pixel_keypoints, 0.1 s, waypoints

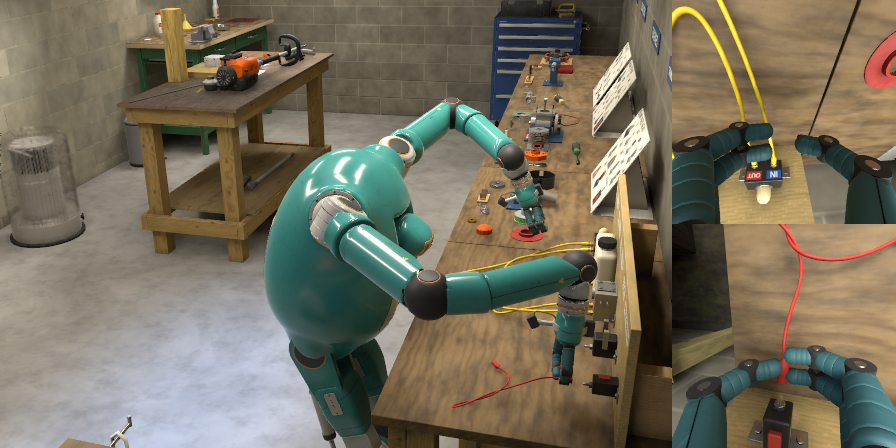R 451 314 1506, -6 97 22, 21 -20 96, 2, tips 0 -11 129, 12 8 131, -12 9 131. L 582 13 2131, 45 83 32, 27 -47 84, 21, tips 0 19 130, 12 -18 131, -12 -19 130. Base. Camera 954, -3 -92 -38

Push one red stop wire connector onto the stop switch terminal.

R737650497731738498729732495t500509495i500492496m500491495 L688452500704499502703512499t500500500i500500500m500500500 B500500500
